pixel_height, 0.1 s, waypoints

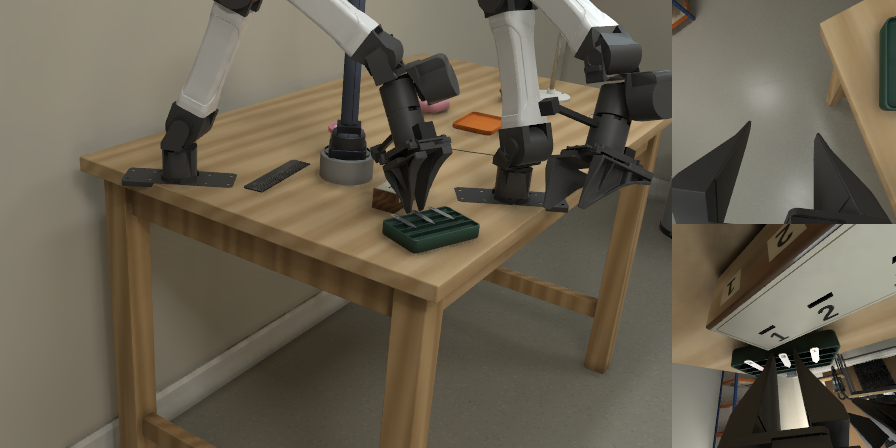R 156 531 1274, 30 81 -50, 86 0 52, 22. L 365 460 1149, -25 83 -50, -40 38 83, 75. Camera 565, 2 41 91, 100 -5 0

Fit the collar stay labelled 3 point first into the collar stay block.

R412204033500500501481
